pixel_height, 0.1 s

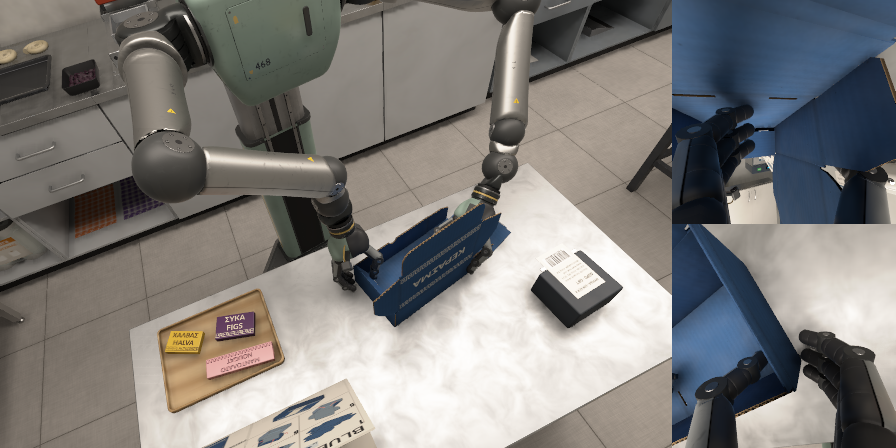R -31 831 463, 21 94 -27, -97 18 -13, 36, tips 0 -27 145, 23 25 146, 0 27 146, -23 29 146. L 191 825 495, -46 61 -64, 73 -14 -66, 68, tips 0 44 145, 23 -42 147, 0 -42 147, -23 -42 147. Base. Camera 867, -9 80 60, 99 11 0

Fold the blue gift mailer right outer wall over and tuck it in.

R359276036503500495485t500507499i500500500m500500500r500500500 L453259031499499497497t500496500i500501501m500500500r500500500 B500500500
